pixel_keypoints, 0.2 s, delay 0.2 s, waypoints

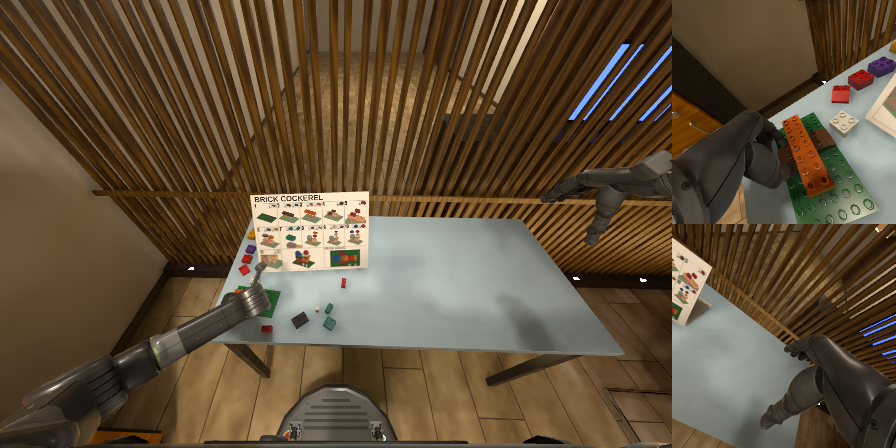R 468 -14 450, 0 70 72, 0 -72 70, 96, tips 15 -12 123, 21 106 124, 4 106 125, -13 107 122, -28 104 102. L -308 276 754, 3 52 85, 99 9 -9, 14, tips 15 -26 124, 15 -66 125, 7 -45 63, -10 -43 56, -22 -42 51. Base. Head 0 46. Camera 759, 0 -70 -72

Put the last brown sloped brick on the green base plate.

R783408503 L394608504411621505405620503t501484496i502517495m500501501r500500500l501501500 B500500500 E500500
